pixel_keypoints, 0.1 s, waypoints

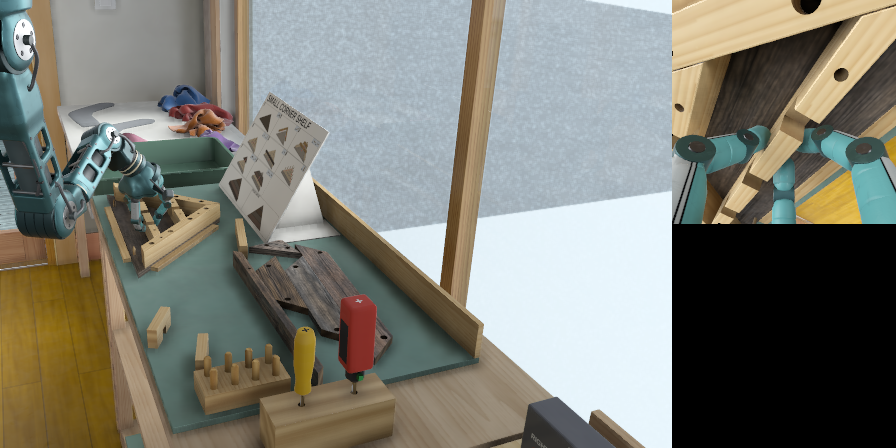R -448 -5 1684, -7 80 60, -92 18 -35, 20, tips 0 -21 152, 14 8 150, -14 8 150. Base. Camera 725, 4 -92 -39

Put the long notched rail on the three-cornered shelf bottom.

R305432500320493501300499500t500499500i501501500m499501500 B500500500
